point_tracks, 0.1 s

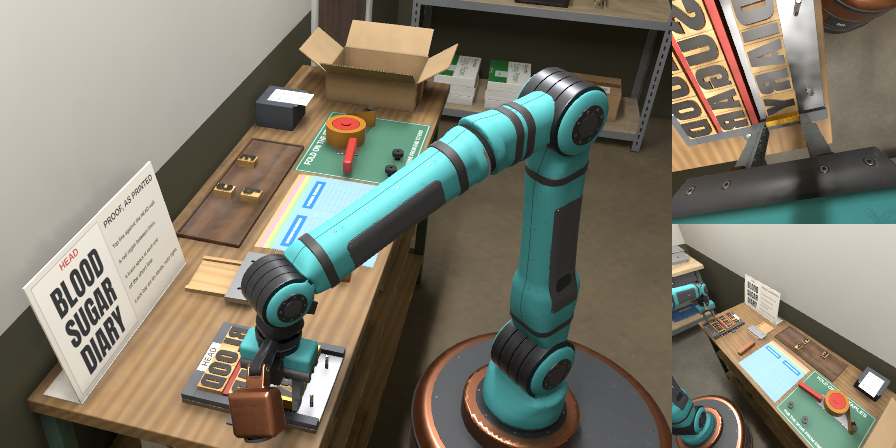R -89 278 1162, -3 82 57, 96 17 -21, 44. Camera 942, 2 -82 -57
0: (278.0, 342.3, 1.093)
1: (260.6, 392.3, 1.168)
2: (298.5, 401.2, 1.155)

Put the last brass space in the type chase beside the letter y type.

0: (278.3, 343.2, 1.095)
1: (264.1, 393.8, 1.169)
2: (295.4, 401.1, 1.158)
